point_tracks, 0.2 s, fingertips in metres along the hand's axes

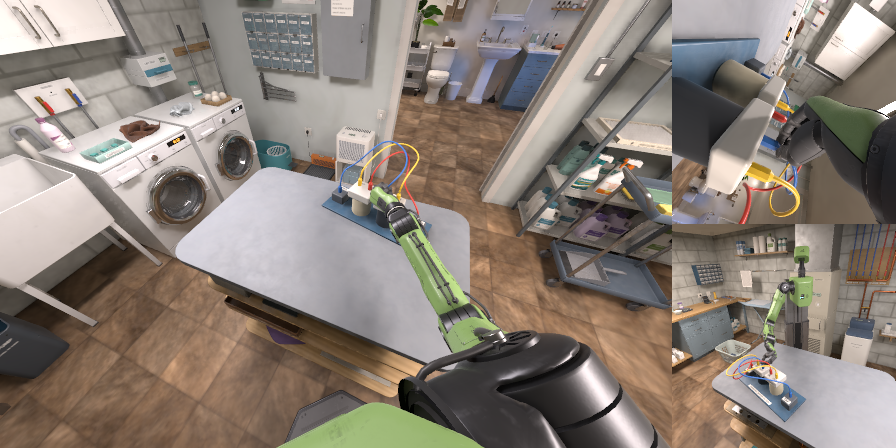R 185 -127 813, 43 -57 70, -90 -36 26, 1, tips 14 39 124, 22 57 124, 7 53 126, -10 43 56. Base. Head -21 47. Camera 678, 0 -68 -73
0: (375.9, 204.9, 0.729)
1: (388.8, 188.8, 0.810)
2: (383.2, 187.0, 0.816)
3 thumb: (0.014, 0.039, 0.124)
4 index: (0.022, 0.057, 0.124)
5 middle: (0.007, 0.053, 0.126)
6 ring: (-0.010, 0.043, 0.056)
base: (0.000, 0.000, 0.000)
head: (-0.367, 0.825)

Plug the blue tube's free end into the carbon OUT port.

0: (376.2, 205.2, 0.732)
1: (388.8, 189.3, 0.814)
2: (383.6, 187.6, 0.819)
3 thumb: (0.024, 0.088, 0.088)
4 index: (0.019, 0.034, 0.112)
5 middle: (0.003, 0.026, 0.107)
6 ring: (-0.010, 0.042, 0.056)
